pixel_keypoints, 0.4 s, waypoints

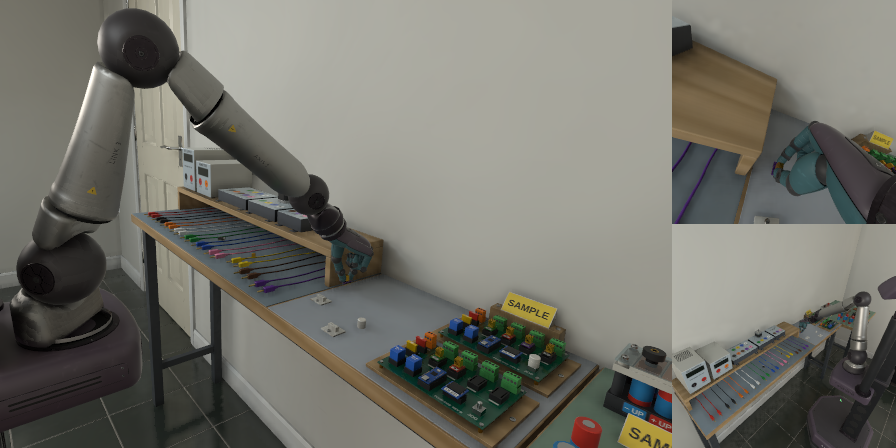R 25 115 909, -9 91 41, 89 -11 44, 0, tips 15 37 124, 16 56 126, 7 44 64, -10 41 57, -22 41 51. Base. Camera 375, 6 -97 -24

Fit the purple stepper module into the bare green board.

R548498369534581374545578379t502513495i502488495m500501499r500500500l500500500 B501500500
